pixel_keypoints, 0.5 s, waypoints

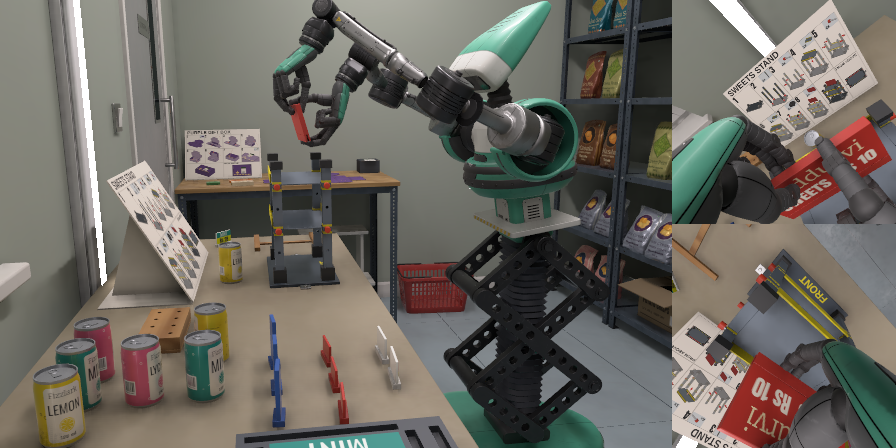R -85 -244 1422, -93 32 -15, 29 93 20, 80, tips 15 -2 124, 24 92 125, 6 93 125, -10 42 56, -22 42 51. L -92 -266 1360, 16 97 20, 97 -19 13, 8, tips 15 -35 124, 24 -58 126, 6 -58 125, -10 -40 66, -21 -39 59. Base. Camera 1229, -2 -98 -20

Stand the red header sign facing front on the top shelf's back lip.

R510325500457315500470379500t500499500i500502500m500502500r500500500l500500501 L450246500463325500455327500t502483494i498507497m499509496r500500495l501499495 B500500500
